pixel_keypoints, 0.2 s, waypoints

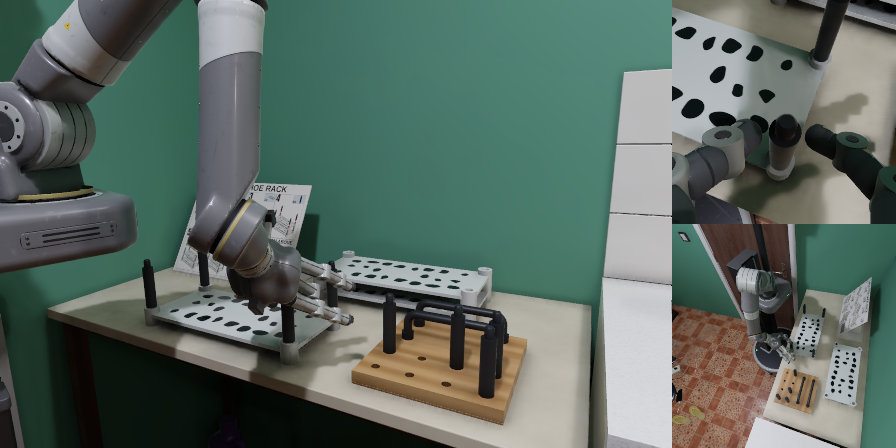R -89 135 802, 16 48 86, 98 0 -19, 32, tips 0 -29 175, 30 110 169, 0 27 177, -30 110 169. Camera 410, -2 -98 -20

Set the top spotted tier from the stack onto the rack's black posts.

R428572494433610496465612494t500499500i500513490m500501500r500511491
